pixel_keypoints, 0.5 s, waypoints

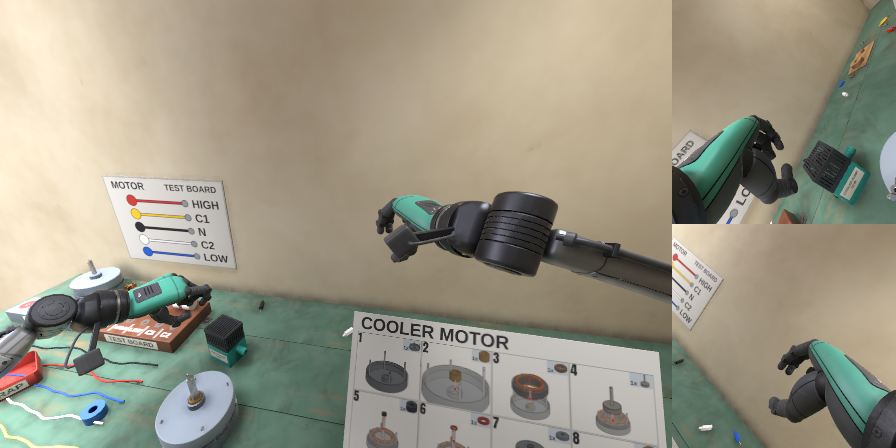R 99 32 436, -16 55 82, -21 -83 52, 43, tips 15 18 124, 24 75 125, 6 75 125, -10 40 66, -21 39 59. L -312 194 543, 20 58 79, -71 64 -29, 12, tips 17 -27 107, 17 -66 108, 6 -44 74, -10 -40 66, -22 -40 60. Base. Camera 1368, 1 -93 -37

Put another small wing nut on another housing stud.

R583462499560549496548501503t500500500i500500500m500500500r500500499l500500500 L320598500357632502367620498t500498499i500501499m500500500r500500500l501501500 B519497439
